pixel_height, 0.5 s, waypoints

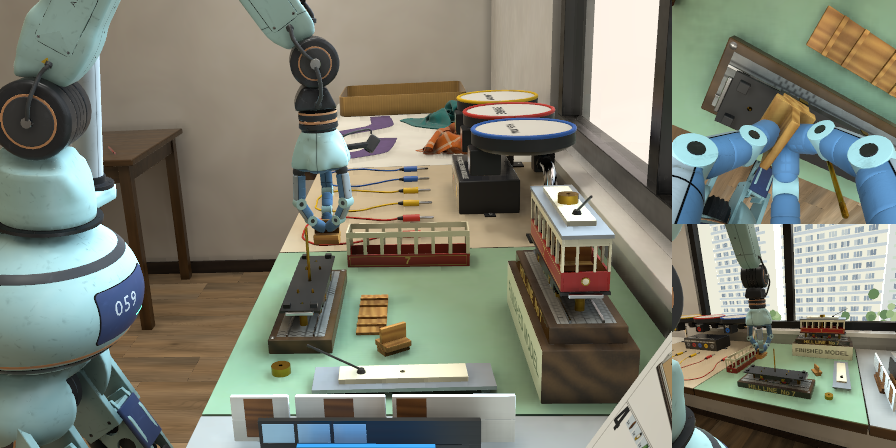R -36 348 1127, 1 100 0, -11 0 -99, 3, tips 0 -12 147, 7 5 145, -6 5 145. Base. Camera 478, -2 30 95, 100 6 0

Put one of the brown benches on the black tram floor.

R311232116500499501497t500510495i499492498m503491497
